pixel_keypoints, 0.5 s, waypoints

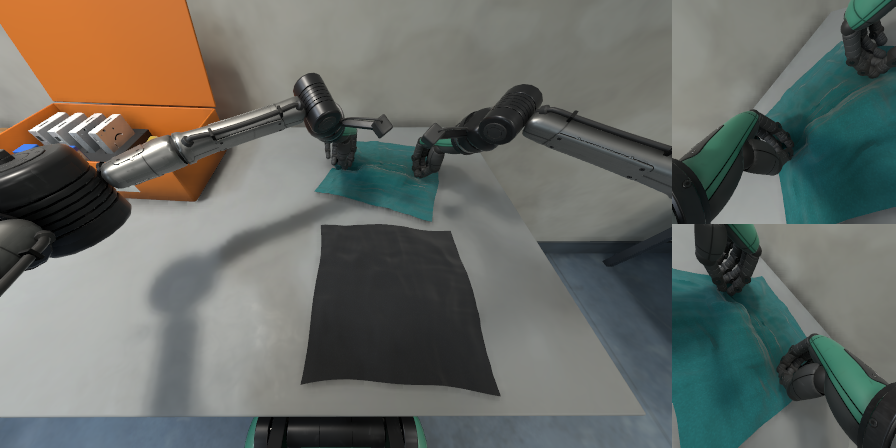R 203 -114 531, 0 60 80, -26 -77 58, 0, tips 15 51 118, 21 58 123, 4 55 123, -13 58 121, -28 60 110. L 20 -145 551, 0 57 82, -34 77 -54, 0, tips 19 -45 122, 25 -58 126, 4 -50 122, -13 -49 122, -28 -52 109. Base. Head 0 38. Camera 369, 0 -60 -80

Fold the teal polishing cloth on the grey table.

R602359512587435505581424512t500490505i500498502m500501502r500497500l500497499 L509346514506418510508411510t501474485i495520492m500503498r500500500l500500500 B500500500 E501500
